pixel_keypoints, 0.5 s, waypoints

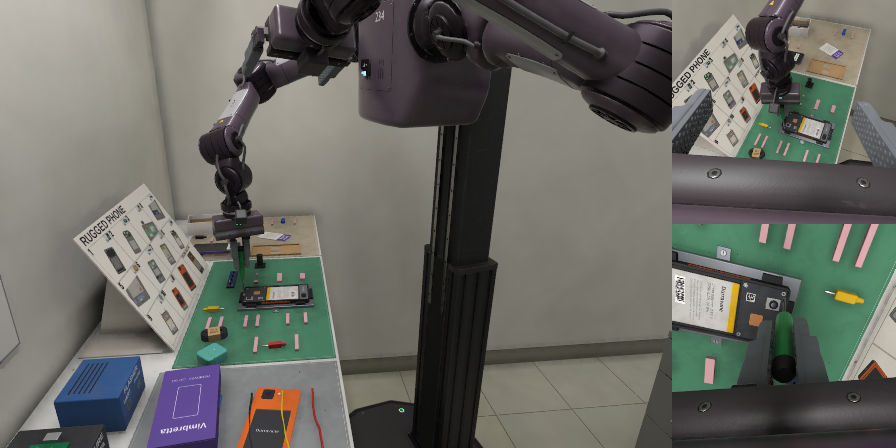R -227 93 1040, 1 94 34, -91 14 -38, 14. L -74 -232 661, -42 16 89, 90 -2 43, 110. Base. Camera 562, 0 -94 -34

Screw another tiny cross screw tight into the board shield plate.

R402490504410559501401561507 L481206500489280500409264500 B499500500
